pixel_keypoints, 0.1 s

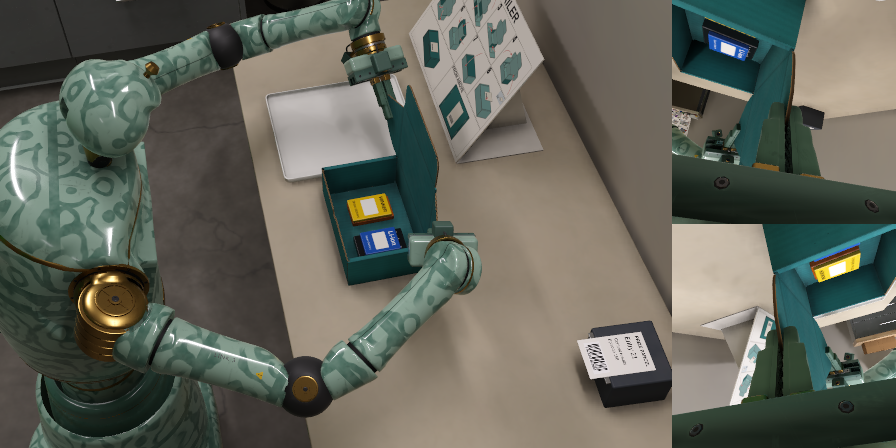R 174 20 1661, -3 -23 97, -100 1 -2, 2. L 108 -219 1851, 31 95 5, 91 -31 27, 2. Base. Camera 1483, -2 -62 -79

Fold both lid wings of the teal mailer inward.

R586540502595516500586514502 L521255495551334498545340498 B500500500
